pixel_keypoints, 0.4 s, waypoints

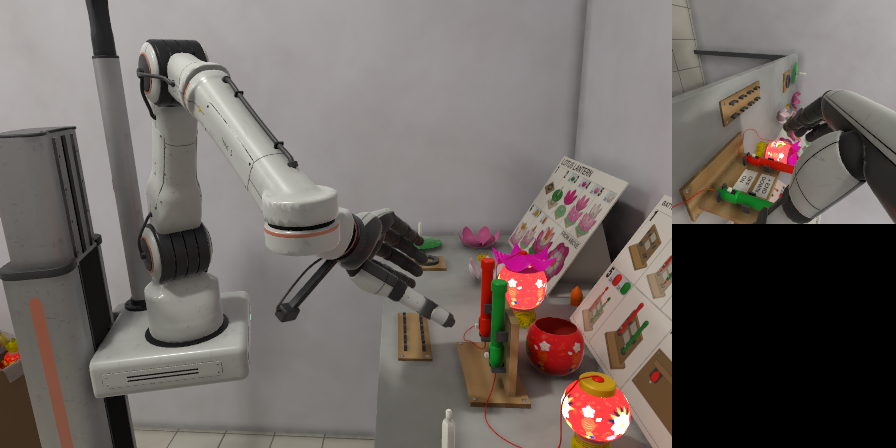R 136 110 772, 82 51 27, -16 -25 96, 136, tips 21 -16 175, 30 145 178, 5 149 178, -18 150 172, -40 146 146. Camera 1285, -5 -96 -26

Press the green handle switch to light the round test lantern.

done
